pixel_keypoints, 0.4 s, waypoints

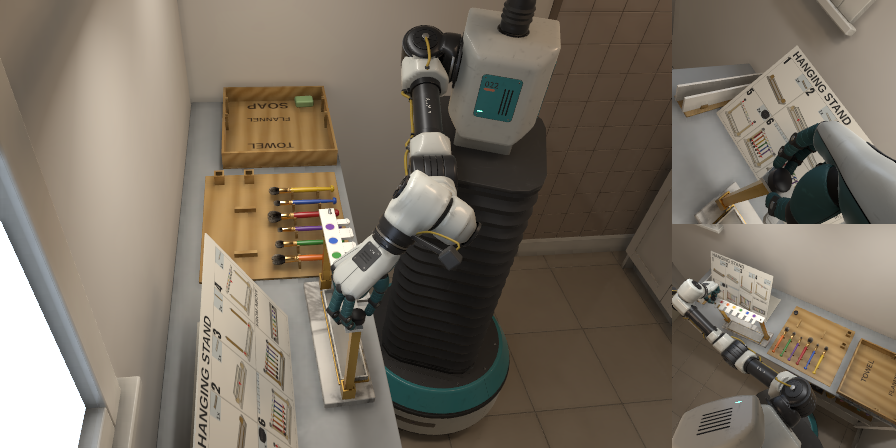R 37 149 957, -5 73 68, -84 34 -43, 27, tips 15 26 124, 24 67 125, 6 68 126, -9 40 59, -21 40 54. Base. Camera 1016, 6 -73 -68

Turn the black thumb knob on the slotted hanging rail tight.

R526560500522615509520652491t500501500i500500500m500501500r500500502l500500502 B500500500
